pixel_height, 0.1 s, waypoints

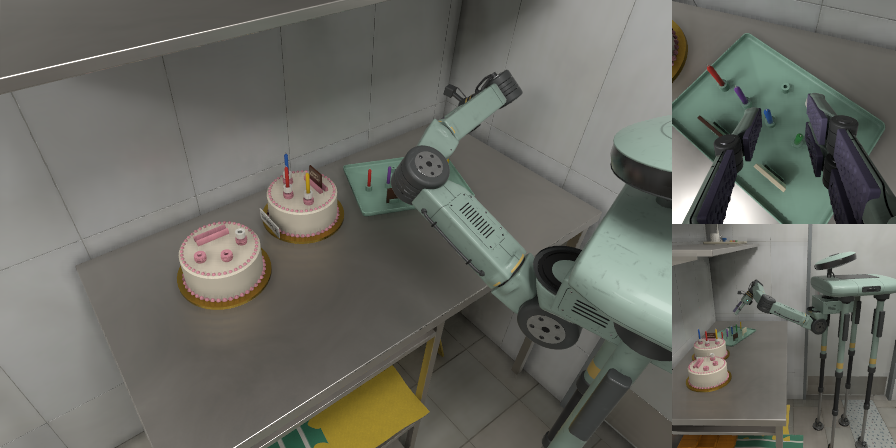R 269 715 1171, -52 75 41, 63 1 78, 38. Base. Camera 897, 0 67 75, 100 0 0

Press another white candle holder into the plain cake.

R440141120501526500500 B499500500
